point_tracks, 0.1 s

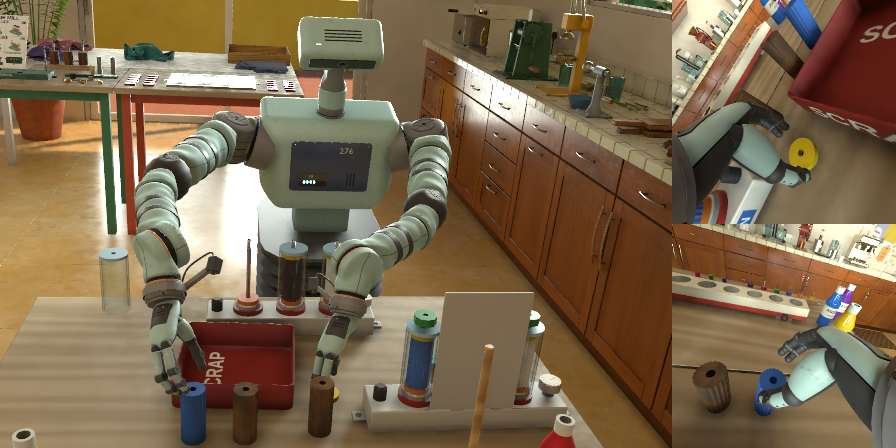R -216 225 1042, 42 88 20, -29 34 -90, 52, tips 13 7 105, 20 71 105, 5 72 105. L -14 266 1191, -6 93 37, 29 -34 90, 56, tips 12 -5 104, 20 -74 105, 5 -74 105. Base. Camera 1518, 7 -93 -37
0: (151.3, 304.9, 1.018)
1: (200.7, 362.1, 1.074)
2: (177.9, 387.7, 1.009)
3: (0.013, 0.007, 0.105)
4: (0.020, 0.071, 0.105)
5: (0.005, 0.072, 0.105)
10: (330.6, 317.2, 1.147)
11: (333.1, 367.7, 1.225)
12: (319.8, 391.6, 1.157)
13: (0.012, -0.005, 0.104)
14: (0.020, -0.074, 0.105)
15: (0.005, -0.074, 0.105)
base: (0.000, 0.000, 0.000)

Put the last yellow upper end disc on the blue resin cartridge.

0: (153.3, 316.3, 1.025)
1: (201.4, 373.5, 1.078)
2: (180.6, 397.7, 1.019)
3: (0.013, 0.011, 0.105)
4: (0.020, 0.067, 0.105)
5: (0.005, 0.068, 0.105)
10: (330.6, 317.3, 1.147)
11: (333.0, 367.8, 1.225)
12: (319.8, 391.7, 1.157)
13: (0.013, -0.005, 0.104)
